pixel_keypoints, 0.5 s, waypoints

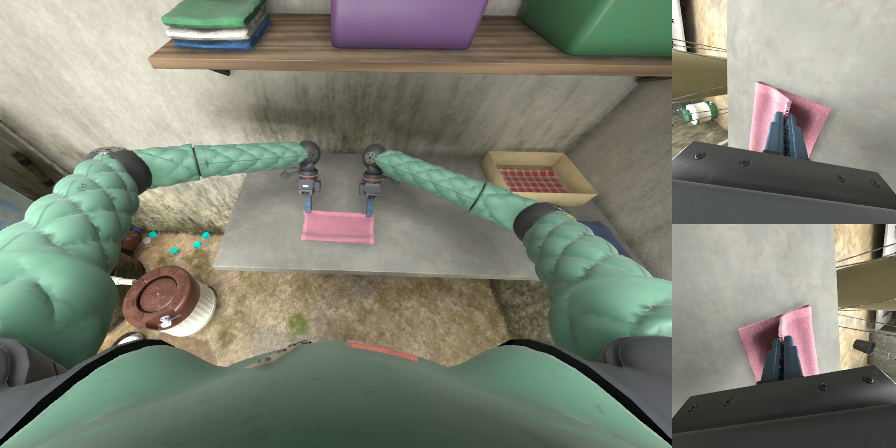R 126 -40 856, -3 92 39, -6 39 -92, 3. L -105 -56 866, -3 92 40, 6 -39 92, 4. Base. Head 0 55. Camera 1571, 0 -57 -82

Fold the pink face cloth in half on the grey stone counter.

R535437531532483516532484528 L473432530474477526472480514 B500500500 E501500
